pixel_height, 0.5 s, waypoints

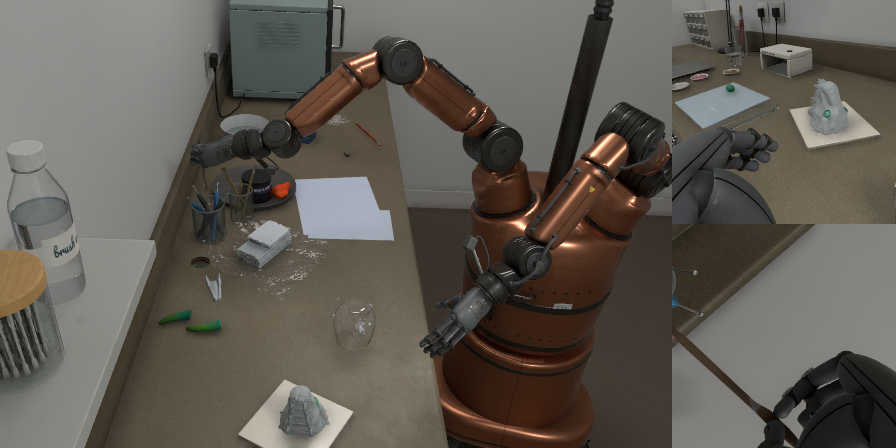R -284 717 1339, -67 23 71, -70 14 -70, 1, tips 15 28 90, 16 45 92, 6 37 57, -8 35 50. L 213 841 923, -66 71 24, 33 -1 94, 81, tips 12 19 99, 18 -97 100, 3 -98 101, -11 -98 98. Camera 957, 2 56 83, 100 -4 0

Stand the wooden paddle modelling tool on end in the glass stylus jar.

R197170193503499500499t500503499i500498499m500500500r500500500 L430324117500500500499t500501501i500500500m500499499r500500500
